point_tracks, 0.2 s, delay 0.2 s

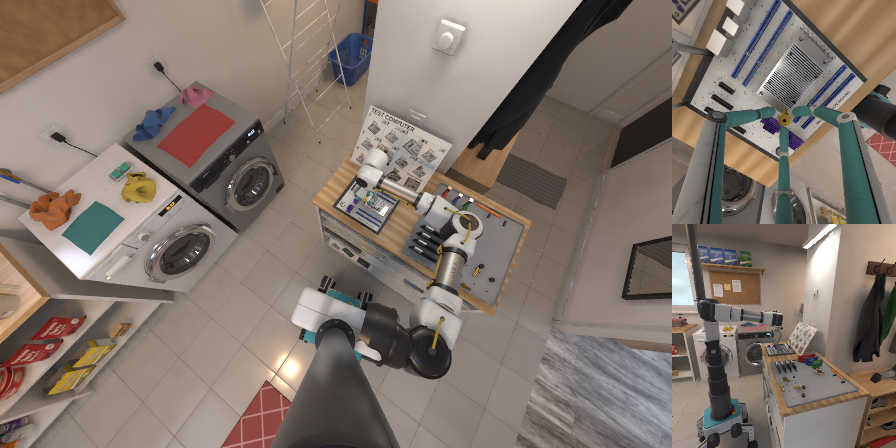R 145 -122 1095, 1 36 93, -44 84 -32, 31, tips 0 -22 199, 19 11 199, -19 11 200. Base. Camera 1062, 0 -36 -93
0: (367.9, 185.5, 0.983)
1: (366.7, 193.9, 1.103)
2: (362.6, 202.2, 1.087)
3: (0.000, -0.022, 0.199)
4: (0.019, 0.011, 0.199)
5: (-0.019, 0.011, 0.200)
base: (0.000, 0.000, 0.000)

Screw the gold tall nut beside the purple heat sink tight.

0: (367.9, 185.4, 0.984)
1: (362.5, 194.8, 1.102)
2: (367.0, 201.2, 1.090)
3: (0.000, -0.018, 0.199)
4: (0.015, 0.009, 0.199)
5: (-0.014, 0.008, 0.200)
